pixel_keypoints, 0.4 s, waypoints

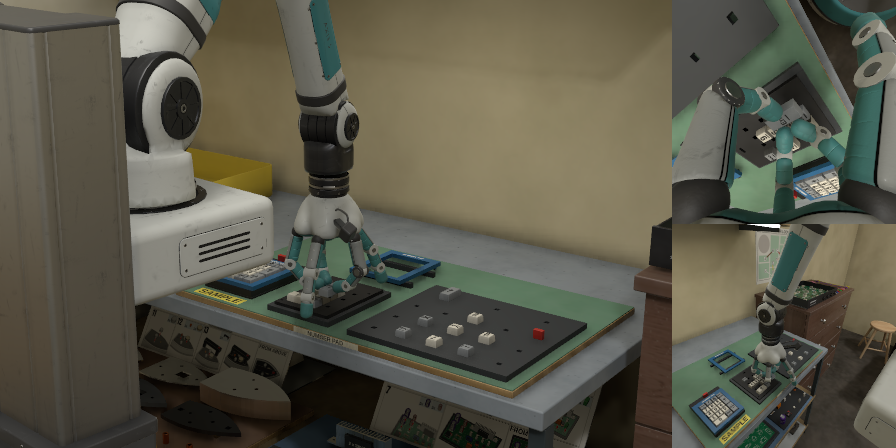R -10 97 1681, 0 96 29, -79 -18 59, 15, tips 0 -16 133, 89 -29 145, 9 13 133, -8 13 133, -91 -30 144. Base. Camera 640, 0 -96 -29

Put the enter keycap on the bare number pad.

R490484504495599507484595501t500507495i500500500m499495497r500494497l502501501 B500500500
